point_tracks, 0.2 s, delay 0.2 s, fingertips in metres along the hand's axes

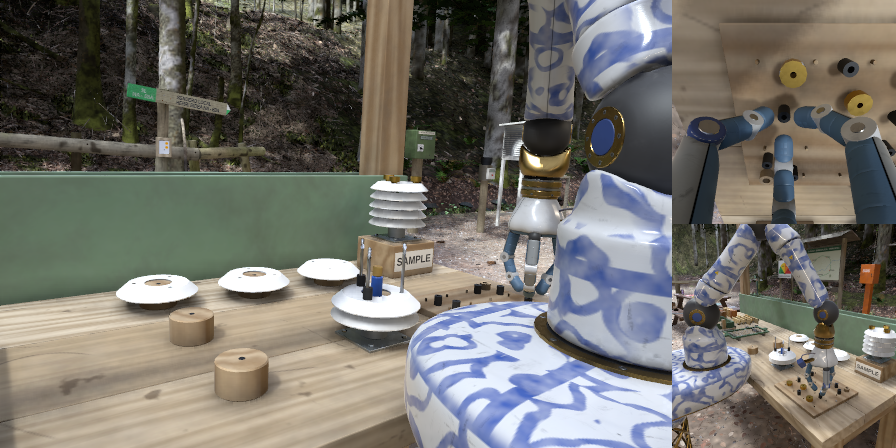R 323 103 809, -4 99 16, -99 -3 -10, 22, tips 0 -19 147, 16 9 146, -17 9 147. Camera 266, 4 -99 -16
0: (536.9, 213.7, 0.789)
1: (540.9, 285.2, 0.811)
2: (516.9, 284.9, 0.807)
3 thumb: (0.000, -0.019, 0.147)
4 index: (0.016, 0.009, 0.146)
5 middle: (-0.017, 0.009, 0.147)

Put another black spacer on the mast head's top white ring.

0: (536.2, 225.5, 0.792)
1: (540.2, 296.5, 0.814)
2: (516.3, 296.2, 0.810)
